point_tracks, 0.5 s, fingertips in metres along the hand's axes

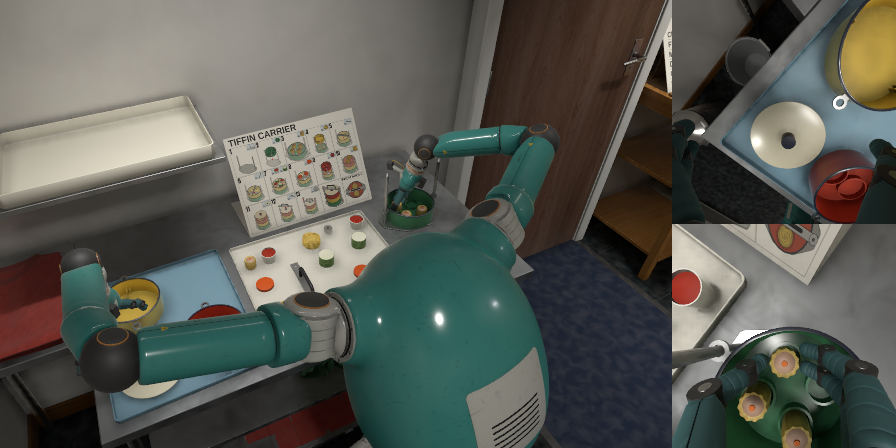R 190 -64 1618, -27 65 71, 42 -59 70, 34, tips 0 -26 145, 12 25 146, -12 25 147. L -486 258 1147, 1 75 66, 38 -61 69, 126, tips 0 95 131, 12 -95 133, -12 -95 134. Base. Camera 1844, -1 -76 -65
0: (410.3, 175.2, 1.533)
1: (392.9, 207.5, 1.599)
2: (398.7, 197.9, 1.637)
3 thumb: (0.000, -0.026, 0.145)
4 index: (0.012, 0.025, 0.146)
5 middle: (-0.012, 0.025, 0.147)
10: (98.9, 304.1, 1.068)
11: (137.2, 315.2, 1.197)
12: (92.6, 365.8, 1.096)
13 thumb: (0.000, 0.095, 0.131)
14 index: (0.012, -0.095, 0.133)
15 middle: (-0.012, -0.095, 0.134)
base: (0.000, 0.000, 0.000)

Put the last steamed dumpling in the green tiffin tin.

0: (414.5, 168.2, 1.469)
1: (396.6, 202.7, 1.534)
2: (402.1, 192.4, 1.573)
3 thumb: (0.000, -0.027, 0.145)
4 index: (0.012, 0.026, 0.146)
5 middle: (-0.012, 0.026, 0.147)
14 index: (0.012, -0.094, 0.133)
